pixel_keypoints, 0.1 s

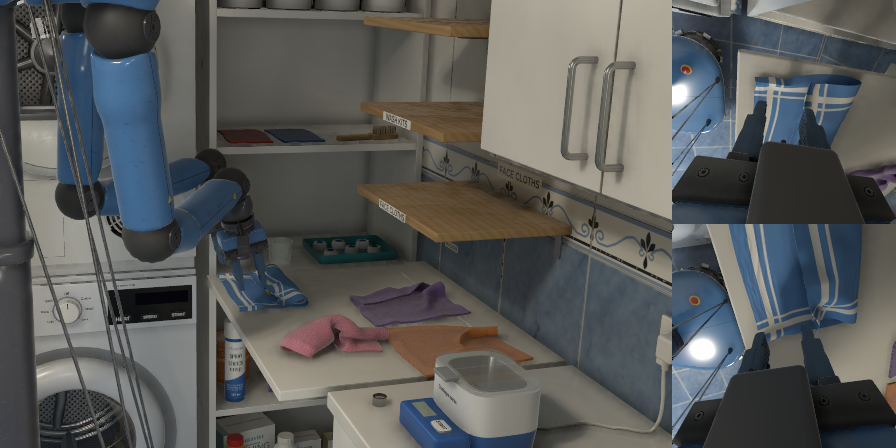R -182 120 1962, 15 89 43, 92 -28 27, 38. L -244 73 2144, 18 93 33, 92 -28 26, 39. Base. Camera 677, 3 -97 -25

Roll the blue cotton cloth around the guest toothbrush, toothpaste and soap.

R407506503399587499426579499 L387473501406543500381549499 B500500500
